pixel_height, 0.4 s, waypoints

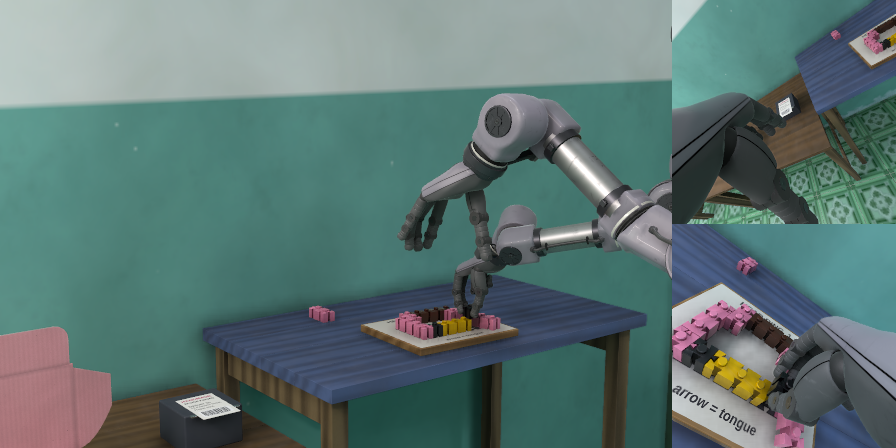R 276 553 2065, -7 100 0, -54 -4 84, 18, tips 15 31 124, 22 63 125, 5 64 125, -12 42 56, -28 40 51. L 174 301 1483, -2 100 -1, 72 1 -69, 96, tips 15 12 123, 26 -105 124, 5 -106 125, -16 -106 122, -40 -102 103. Base. Camera 611, 0 18 98, 100 1 0

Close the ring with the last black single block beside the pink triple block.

R470315044500499499482t505533486i499486496m500475487r500500501l500500500 L453247310 B500500500
